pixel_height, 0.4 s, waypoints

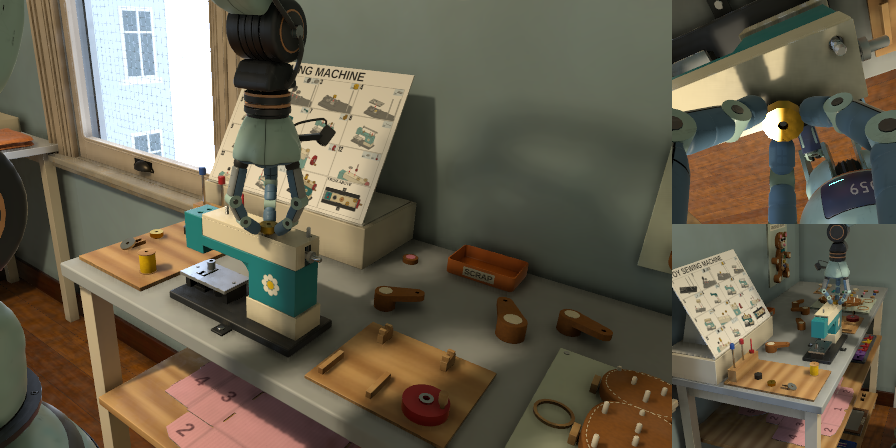R -82 267 671, 0 100 1, 4 1 -100, 24, tips 0 -21 146, 17 10 146, -18 8 146. Base. Camera 435, 2 37 93, 100 -5 0

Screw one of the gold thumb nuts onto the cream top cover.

R267220170500396500507t500497500i504501500m497503500 B500500500
